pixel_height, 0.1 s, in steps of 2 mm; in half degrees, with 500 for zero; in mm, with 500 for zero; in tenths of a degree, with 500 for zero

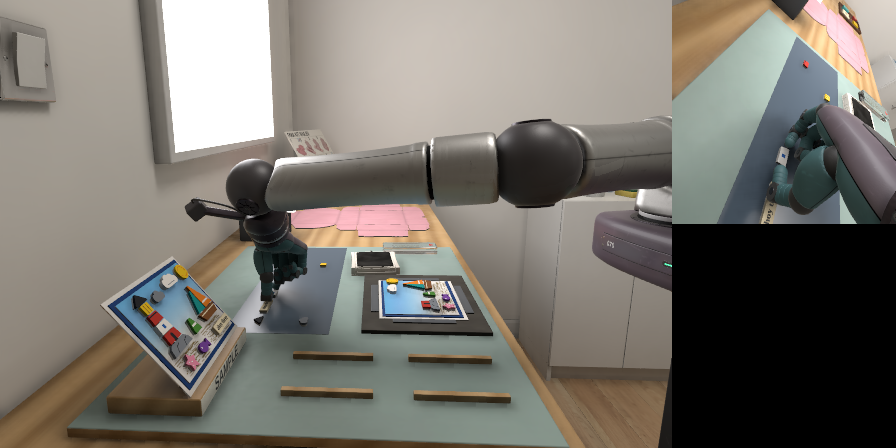R -110 290 748, 0 100 3, 15 -3 99, 13, tips 18 27 107, 17 67 108, 6 43 74, -10 40 66, -21 39 60. Base. Camera 1123, 0 22 98, 100 2 0

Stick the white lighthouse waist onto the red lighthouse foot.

R273295416500500500493t500505500i501495500m500500500r500500500l500500500 B500500500
